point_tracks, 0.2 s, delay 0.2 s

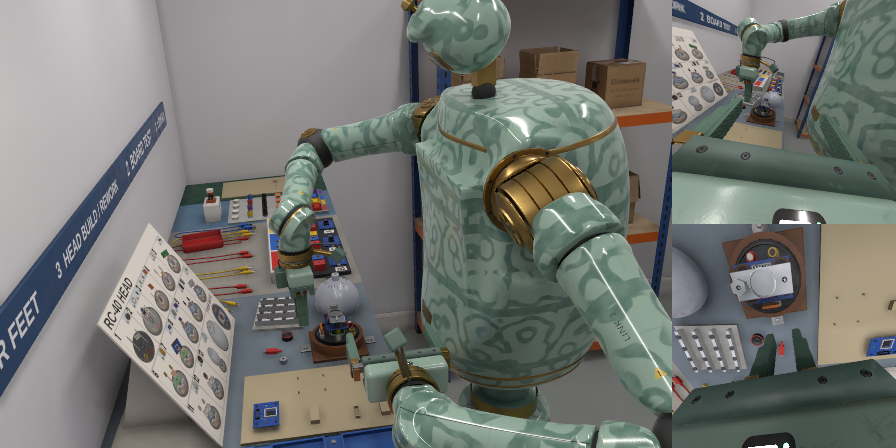R -69 188 1233, 7 93 37, 21 35 -91, 24. L 82 174 922, -13 -36 92, 99 -11 10, 110. Base. Camera 718, -7 -93 -37
0: (295.6, 261.9, 1.189)
1: (299.5, 309.8, 1.253)
2: (302.9, 320.2, 1.213)
10: (407.8, 383.9, 0.811)
11: (430.1, 331.1, 0.928)
12: (346.7, 342.0, 0.915)
base: (0.000, 0.000, 0.000)

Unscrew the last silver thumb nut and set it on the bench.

0: (318.6, 243.2, 1.209)
1: (329.4, 291.7, 1.269)
2: (316.7, 300.6, 1.237)
10: (408.0, 383.8, 0.811)
11: (430.2, 331.1, 0.928)
12: (346.8, 341.9, 0.915)
